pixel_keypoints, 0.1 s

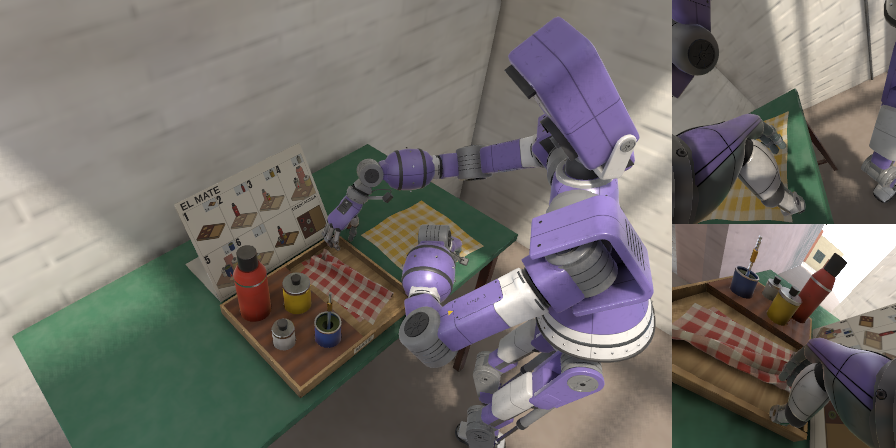R 23 52 1534, 0 73 68, -78 42 -45, 37, tips 15 21 124, 21 73 125, 4 73 126, -12 74 122. L 307 121 1442, 1 73 69, -53 58 -61, 73, tips 15 -3 125, 21 -90 126, 4 -90 126, -12 -91 122. Base. Camera 1154, 0 -73 -68

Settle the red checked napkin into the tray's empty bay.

R495489484504528487486542484t500499500m500500500r500500500 L615518500601581498617547502t500500500i500500500m500499500r500500500
